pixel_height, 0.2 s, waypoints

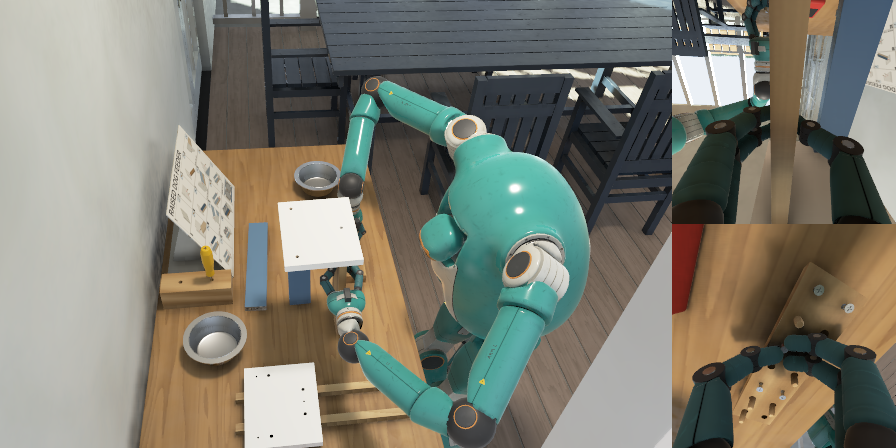R 79 1254 1247, 0 100 0, 81 0 59, 0, tips 0 -10 129, 12 9 130, -12 6 130. L 48 1051 965, -12 -1 99, -99 0 -12, 11, tips 0 14 145, 12 -14 146, -12 -14 146. Base. Camera 1283, 2 68 73, 100 -4 0

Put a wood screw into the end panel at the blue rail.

R346243030t500501499i500499500m500501500 L339266234500500500489t500467481i500532481m500531482 B500500500
